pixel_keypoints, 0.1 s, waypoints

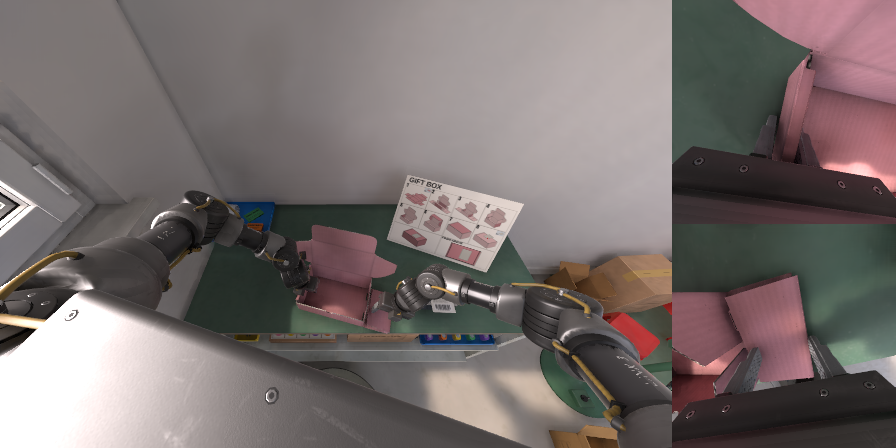R 172 318 801, -25 56 79, 93 36 4, 65. L -111 243 867, 7 44 89, 96 21 -18, 22. Base. Camera 1625, 0 -63 -78

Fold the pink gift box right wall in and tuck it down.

R573617489539618470554631494 L465585514477595514467591514 B500500500
